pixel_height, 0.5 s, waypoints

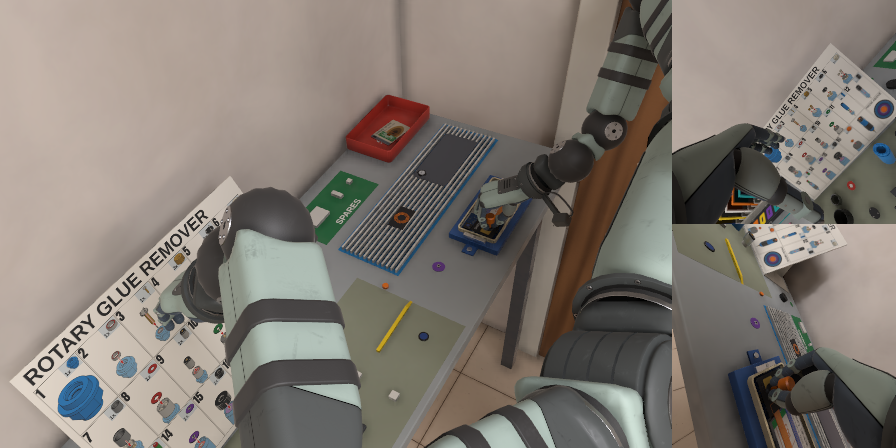R 200 843 798, -9 99 14, -98 -11 18, 0, tips 12 34 104, 20 47 105, 4 41 103, -8 36 47. L -197 548 390, 0 100 0, 84 0 -54, 81, tips 13 10 103, 18 -89 104, 3 -89 105, -11 -90 102. Base. Camera 879, -8 71 70, 99 11 0

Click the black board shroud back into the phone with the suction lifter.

R491226024500500500500t502512495i498492497m500497498r500500500 L214327331 B500500500
